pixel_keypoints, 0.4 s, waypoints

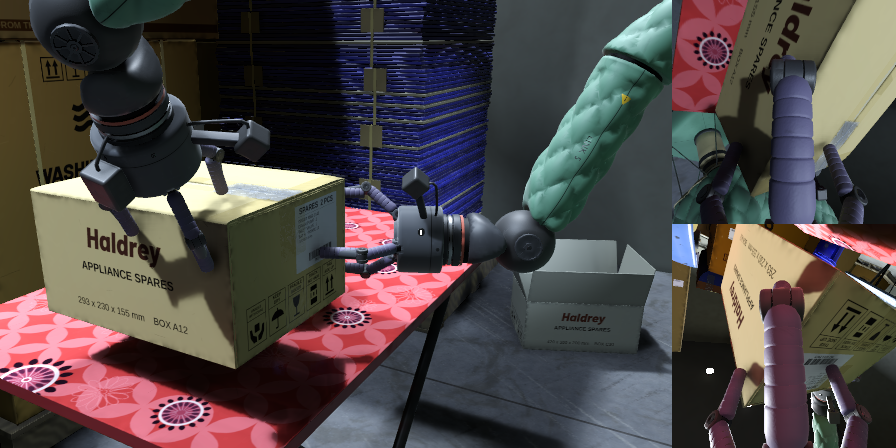R -14 17 777, -100 -2 9, -4 97 -23, 102. L -151 6 632, 12 64 76, -48 -63 61, 102. Camera 392, 0 -96 -29

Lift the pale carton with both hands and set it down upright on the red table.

R576593515484520507481662510 L332494551352541543393660550
